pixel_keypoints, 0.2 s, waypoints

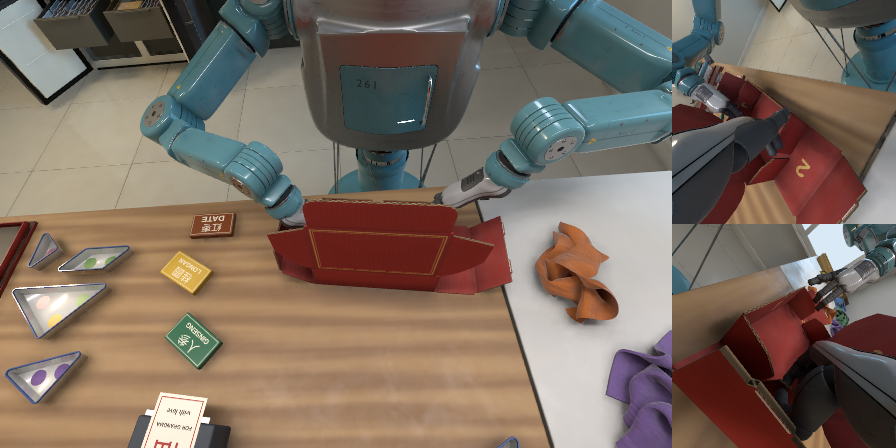R -31 60 672, -5 74 67, 100 9 -2, 0, tips 19 37 106, 19 51 107, 7 45 63. L 240 10 634, 26 73 63, 93 -3 -36, 0, tips 64 -96 80, 23 -80 105, 5 -84 111. Base. Camera 633, -7 -53 -84

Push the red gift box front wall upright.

R484477503476546504489547504t500514492i503488491m500499501 L627450508634534490622533492t499499500i500498501m500499501 B500500500
